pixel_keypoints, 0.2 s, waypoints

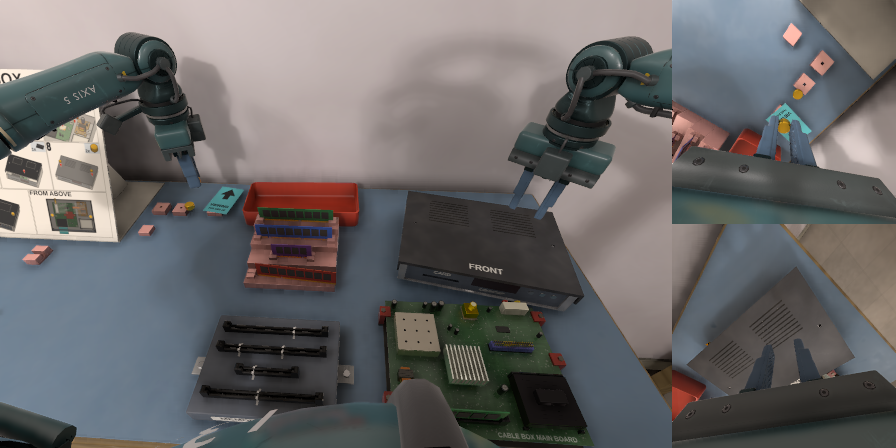R 315 -30 504, -1 72 69, 77 44 -46, 29. L -273 -89 592, 0 72 70, -37 -64 67, 17. Base. Camera 438, 0 -72 -69

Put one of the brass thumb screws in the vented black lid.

R729371500 L366336473385422473386435478 B500500500
